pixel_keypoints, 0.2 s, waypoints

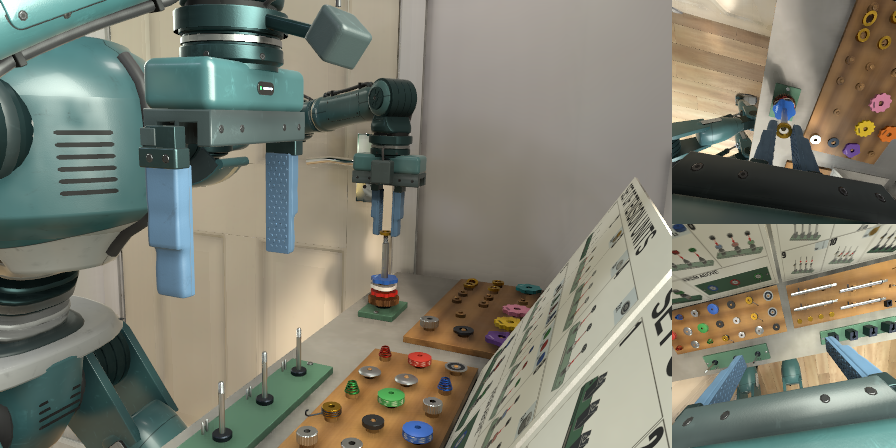R -67 19 380, -2 98 19, -41 16 -90, 110. L 83 6 942, -3 98 19, 91 10 -39, 20. Base. Camera 326, 2 -98 -19

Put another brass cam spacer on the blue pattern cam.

L553401501558510503541507499 B500500500
